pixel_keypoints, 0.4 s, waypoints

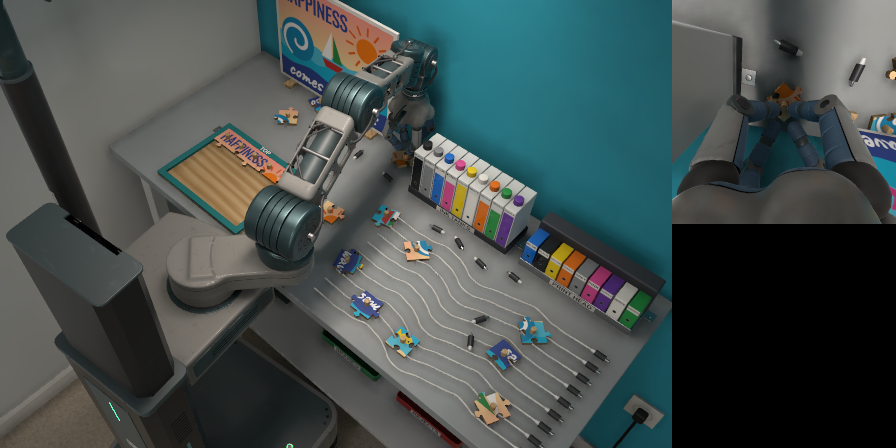R 178 -203 1732, -1 63 78, -25 -75 61, 22, tips 0 -21 157, 21 0 157, 0 21 157, -20 0 158. Base. Camera 1270, 1 -63 -77

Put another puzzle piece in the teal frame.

R573328504573392503566372505t500499500i501500500m500501500r501500500 B500500500
